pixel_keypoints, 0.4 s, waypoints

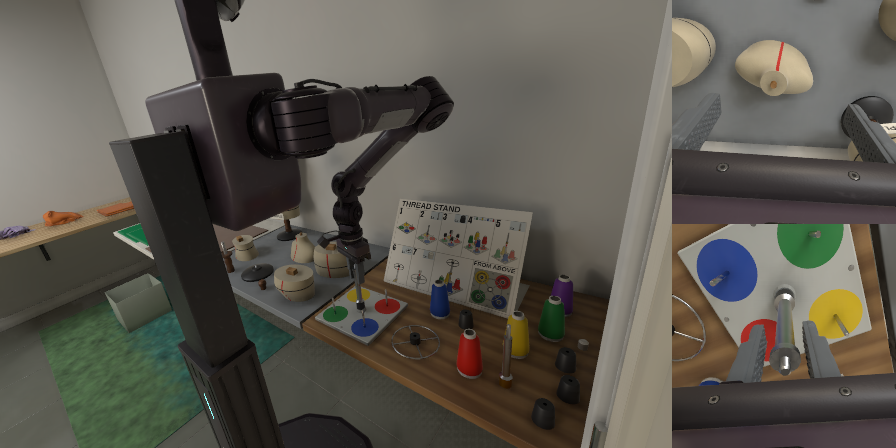R 63 158 978, 15 92 37, -49 -25 83, 32. L -221 -113 1338, 14 92 36, -72 -16 67, 110. Base. Camera 645, -14 -92 -37

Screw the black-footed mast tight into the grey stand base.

R515523500522579513518575486 L439414500436455500456460500 B499500500
